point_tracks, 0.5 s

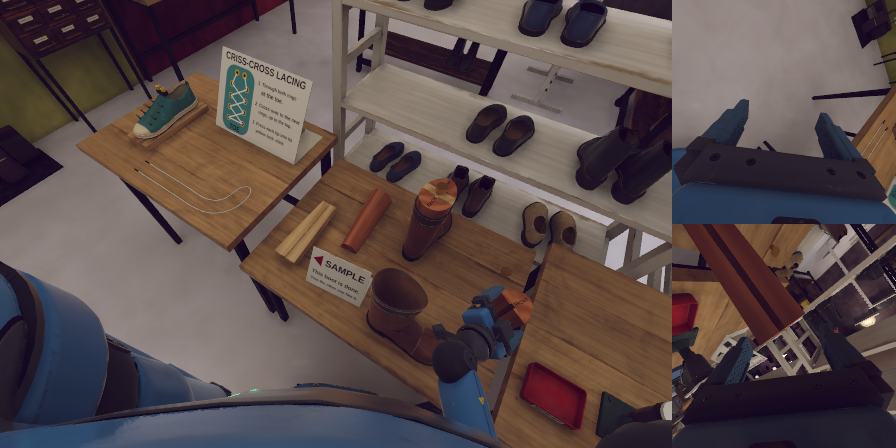R 377 196 680, 75 -22 62, -35 -93 9, 94. L -614 221 674, -53 26 81, -14 -96 22, 94. Base. Head 8 56. Camera 967, 0 -56 -83
0: (479.6, 335.3, 0.605)
1: (514.6, 335.8, 0.675)
2: (494.2, 286.8, 0.685)
10: (43.9, 323.0, 0.577)
11: (58.9, 296.5, 0.687)
12: (55.4, 350.1, 0.661)
base: (0.000, 0.000, 0.000)
head: (0.146, 0.982)

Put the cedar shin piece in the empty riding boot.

0: (496.8, 345.5, 0.563)
1: (505.5, 341.2, 0.668)
2: (508.7, 292.7, 0.645)
10: (43.7, 322.8, 0.577)
11: (58.8, 296.4, 0.687)
12: (55.2, 350.0, 0.661)
